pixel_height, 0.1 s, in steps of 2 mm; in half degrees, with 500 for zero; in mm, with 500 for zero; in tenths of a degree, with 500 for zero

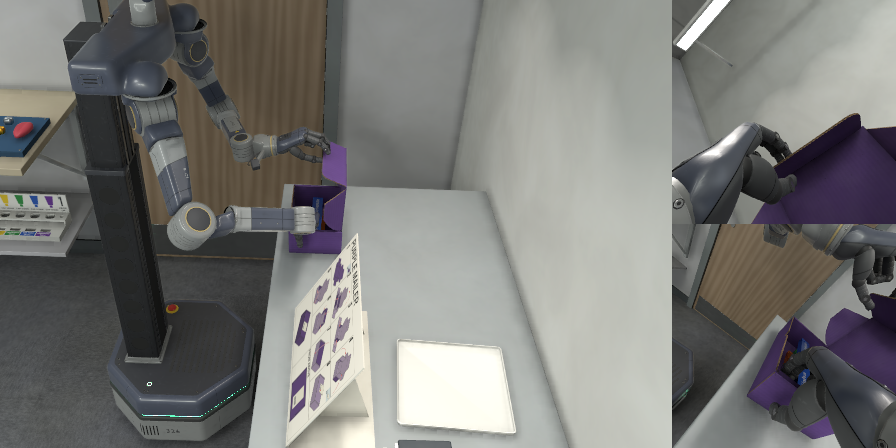R -59 1146 1467, 3 98 22, -1 -22 98, 32, tips 15 23 125, 23 70 125, 6 70 125, -10 39 65, -22 39 60. L -1 949 1613, 87 50 0, -50 87 0, 22, tips 15 -29 124, 24 -65 125, 7 -66 125, -10 -40 66, -21 -39 59. Base. Camera 2001, 2 60 80, 100 -4 0

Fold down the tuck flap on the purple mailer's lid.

R299240422499500503499t500500500i500501501m500500500r500500506l500500501 L323154525500500500500t500500500i500501500m500500500r500500500l501500500 B500500500
